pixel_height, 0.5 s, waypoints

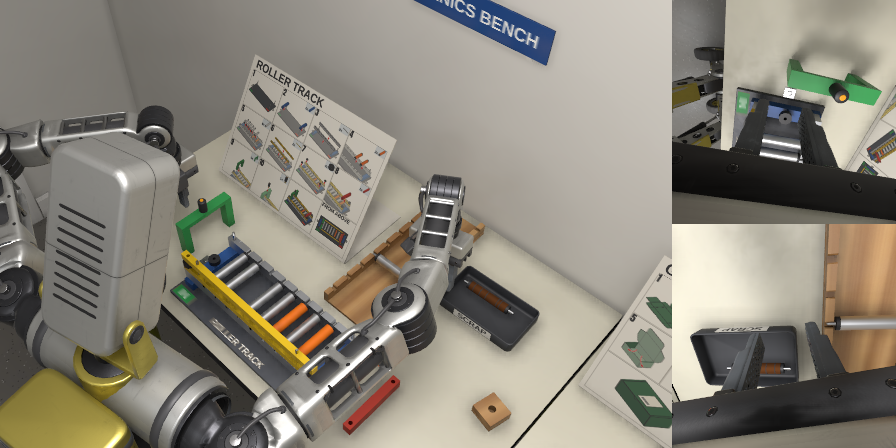R 198 1098 825, 2 99 -16, -81 11 57, 44. L -323 1040 963, 0 100 0, 70 0 71, 32. Base. Camera 1208, 0 75 66, 100 0 0

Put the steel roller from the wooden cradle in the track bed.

R409273096513601517500 L174205167
